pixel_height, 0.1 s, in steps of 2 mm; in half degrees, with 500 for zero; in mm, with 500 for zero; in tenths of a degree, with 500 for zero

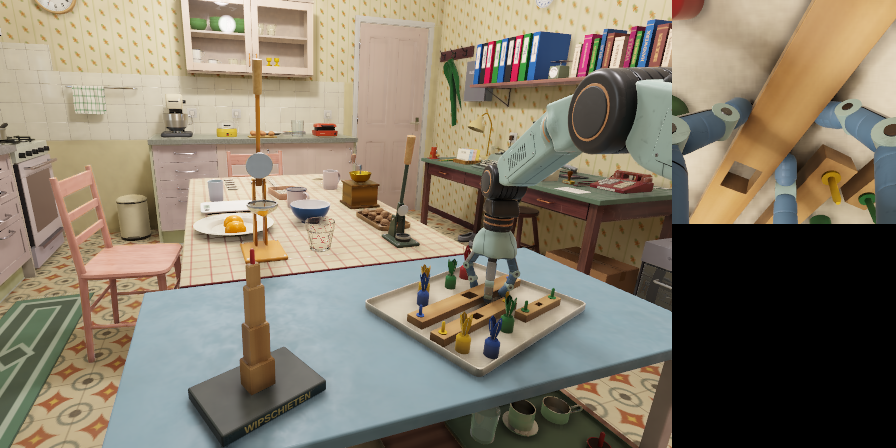R 355 396 817, 0 100 0, 59 0 -81, 49, tips 0 -34 147, 26 18 147, -27 17 146. Base. Camera 1177, 0 29 96, 100 -2 0

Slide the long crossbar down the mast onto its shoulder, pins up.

R487290390500500500451t500528488i472480483m528480483
